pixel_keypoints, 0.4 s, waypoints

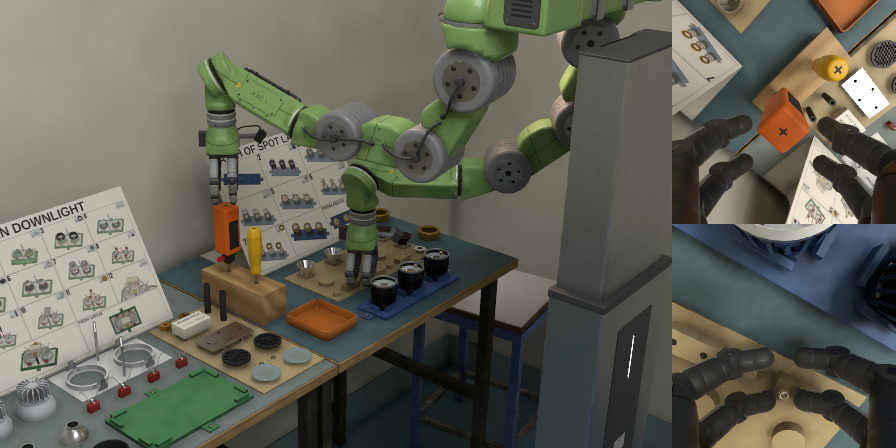R 58 131 2184, 0 92 39, -21 38 -90, 13, tips 18 -14 131, 18 15 131, -18 15 131, -18 -15 130. L -234 -67 2035, 0 92 40, 6 39 -92, 52, tips 18 34 147, 18 -34 147, -18 -34 146, -18 34 147. Base. Camera 995, 0 -92 -39

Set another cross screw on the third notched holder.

R525513500525582498523588503t500506500i500493500m500493500r500507500 L386370500388461499390441501t500500500i500499500m500499500r500500500 B500500500
